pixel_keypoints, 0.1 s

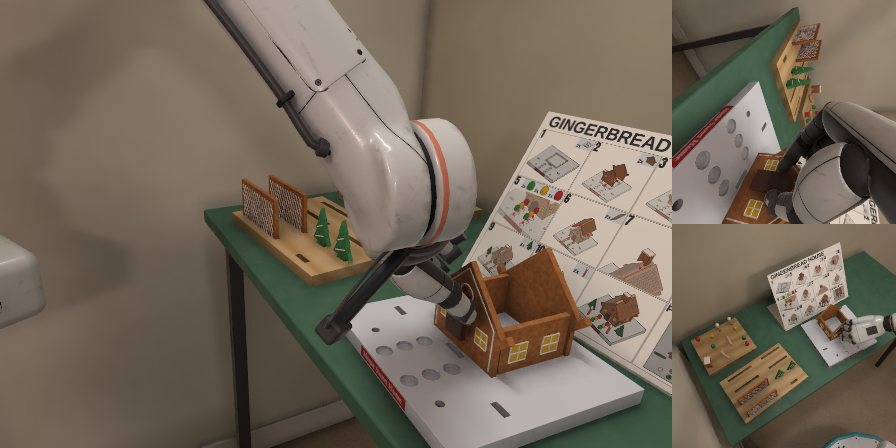R 137 92 608, 61 59 53, -40 -35 85, 13, tips 21 43 176, 22 91 178, 10 64 89, -14 60 80, -31 59 72. Base. Camera 1181, 3 -93 -37

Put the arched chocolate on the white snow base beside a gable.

R557537506618627514608615496t501512497i502488497m500500500r500500500l501500500 B500500500
